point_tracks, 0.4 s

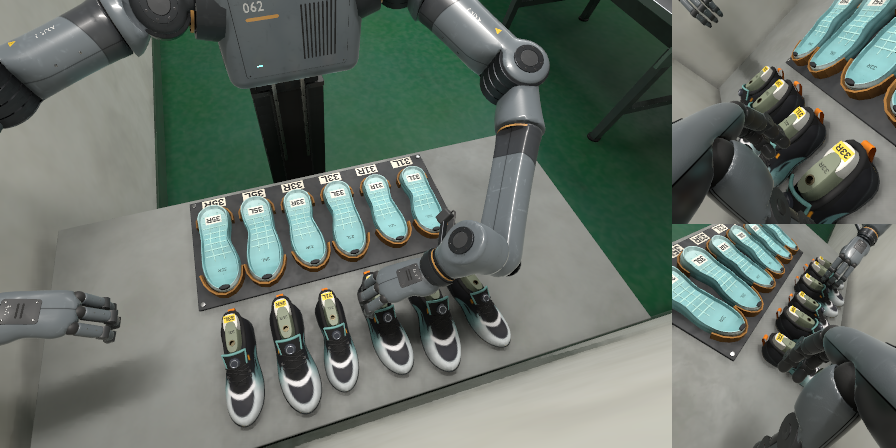R -416 159 550, -15 51 85, 97 -10 23, 73, tips 17 2 123, 28 91 125, 6 91 125, -17 91 121. L 107 142 685, -1 54 84, 98 -14 10, 73, tips 17 -2 124, 28 -91 125, 6 -92 124, -17 -92 121. Base. Camera 796, 1 -49 -87
0: (33.8, 297.3, 0.448)
1: (45.0, 326.1, 0.539)
2: (110.5, 316.6, 0.560)
3: (0.017, 0.002, 0.123)
4: (0.028, 0.091, 0.125)
5: (0.006, 0.091, 0.125)
6: (-0.017, 0.091, 0.121)
10: (397.6, 267.5, 0.585)
11: (410.2, 289.3, 0.690)
12: (365.6, 296.9, 0.681)
13: (0.017, -0.002, 0.124)
14: (0.028, -0.091, 0.125)
15: (0.006, -0.092, 0.124)
16: (-0.017, -0.092, 0.121)
base: (0.000, 0.000, 0.000)

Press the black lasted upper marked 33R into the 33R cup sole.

0: (33.9, 297.4, 0.448)
1: (45.1, 326.1, 0.539)
2: (110.5, 316.6, 0.560)
4: (0.028, 0.092, 0.125)
5: (0.006, 0.090, 0.125)
10: (395.5, 274.1, 0.584)
11: (408.3, 293.0, 0.691)
12: (365.7, 307.1, 0.675)
14: (0.027, -0.091, 0.125)
